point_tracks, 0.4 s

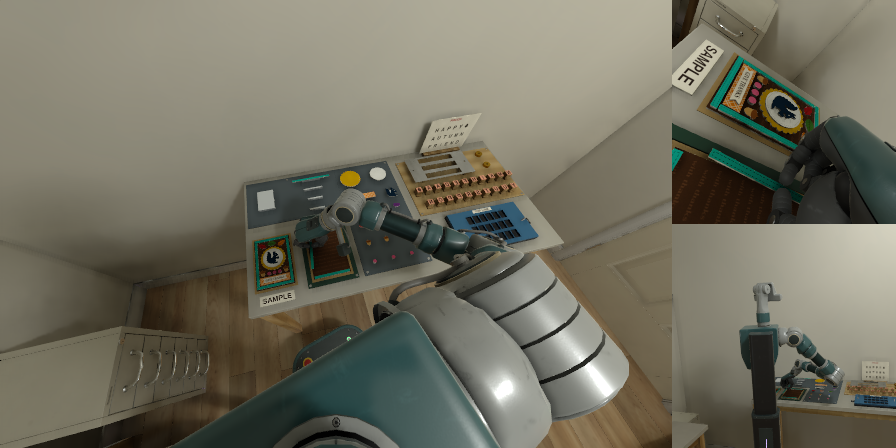R -82 70 700, -5 49 87, -100 2 -8, 0, tips 17 35 106, 19 53 108, 7 44 67, -10 41 60, -21 40 54. Base. Head -28 60. Camera 667, 0 -49 -87
0: (306.8, 227.1, 0.596)
1: (312.1, 245.3, 0.701)
2: (305.7, 245.5, 0.699)
3: (0.017, 0.035, 0.106)
4: (0.019, 0.053, 0.108)
5: (0.007, 0.044, 0.067)
6: (-0.010, 0.041, 0.060)
7: (-0.021, 0.040, 0.054)
base: (0.000, 0.000, 0.000)
head: (-0.482, 1.055)

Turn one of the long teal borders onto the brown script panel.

0: (307.0, 235.4, 0.606)
1: (312.2, 252.2, 0.711)
2: (305.9, 253.0, 0.708)
3: (0.018, 0.037, 0.105)
4: (0.019, 0.051, 0.106)
7: (-0.022, 0.040, 0.055)
